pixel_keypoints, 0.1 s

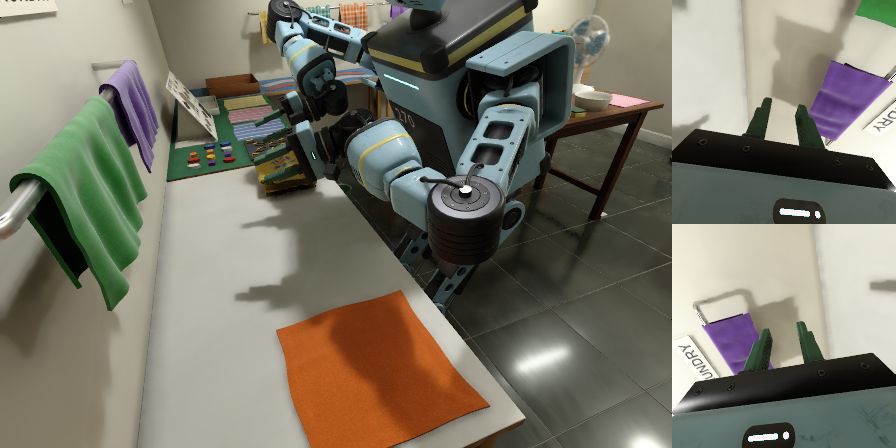R -192 -245 912, -91 42 -1, 34 75 57, 36. L -146 -113 714, -93 34 11, -34 -74 -58, 34. Base. Camera 1349, -5 -82 -56

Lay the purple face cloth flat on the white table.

R465336505419345495427374496 L484389507424400492434433493 B500500500
